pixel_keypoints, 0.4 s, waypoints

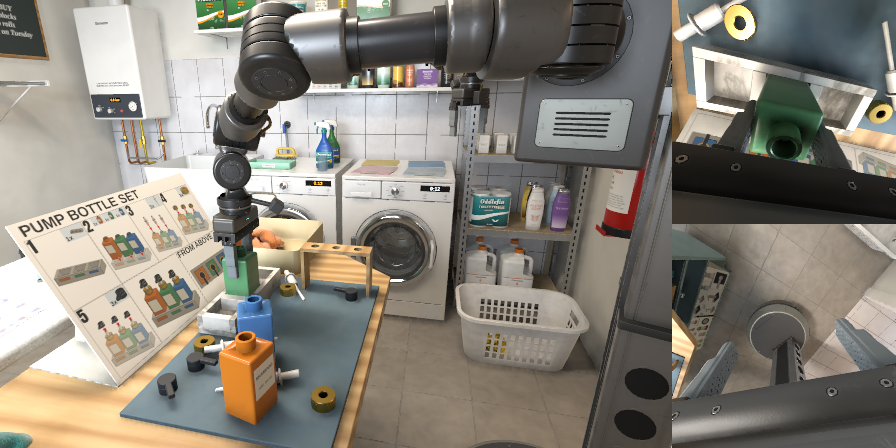R 395 -280 1199, 2 95 32, 86 -18 47, 110. L -202 89 848, 1 95 32, -24 31 -92, 56. Base. Camera 453, -1 -95 -32

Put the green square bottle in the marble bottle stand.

R633297500 L400481501395574495413549506 B500500500
